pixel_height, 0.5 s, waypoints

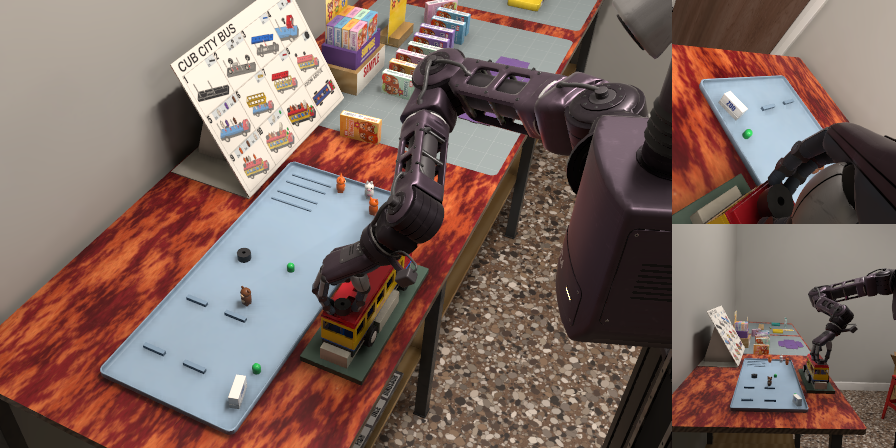R 13 865 802, 0 100 0, -100 0 8, 24, tips 12 20 105, 20 56 105, 5 57 105, -9 36 47, -18 35 43. Base. Camera 987, 0 66 75, 100 0 0

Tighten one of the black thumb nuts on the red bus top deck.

R341304121500488500508t501497500i500507500m500504500r500498505l500499505 B500500500
